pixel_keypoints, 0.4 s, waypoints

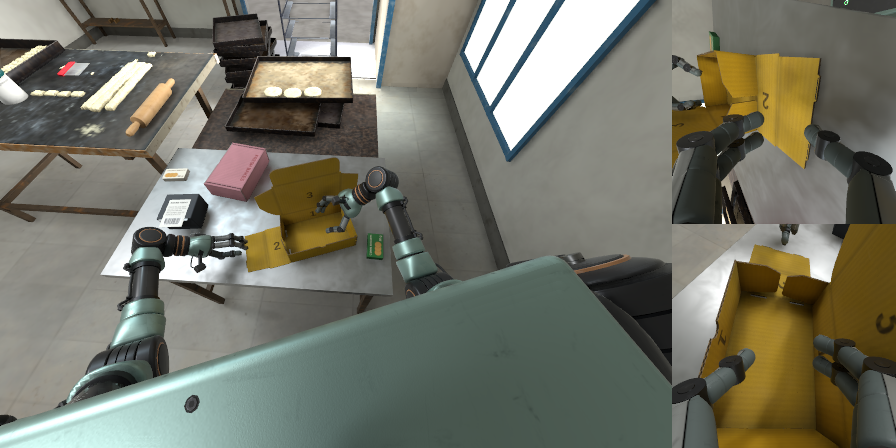R -35 -15 748, -69 44 58, -37 -90 24, 57, tips 0 -38 145, 12 37 147, -12 37 146. L -320 83 747, 76 12 64, -59 55 59, 40, tips 0 29 146, 12 -28 146, -12 -28 147. Base. Camera 736, 0 -51 -86

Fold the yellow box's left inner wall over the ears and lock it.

R510488566487524553484492571t500498500i500501500m500501500 L363532500402541496407530504t500501499i500500500m500500500 B500500500
